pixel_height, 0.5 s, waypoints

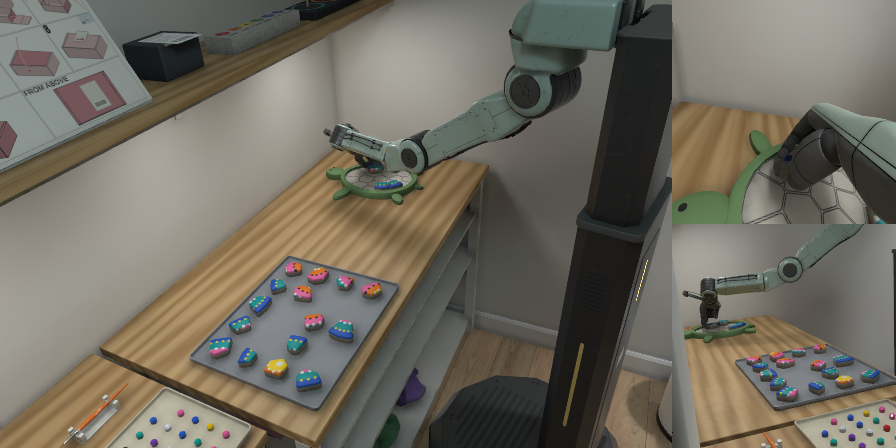R 39 851 1733, -4 92 38, 81 -20 55, 0, tips 21 46 145, 22 65 147, 8 54 76, -13 52 67. Base. Camera 893, -5 53 84, 100 9 0

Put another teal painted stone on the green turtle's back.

R367161049500500500503t500493500i500506500m500500500r500500500 B500500500
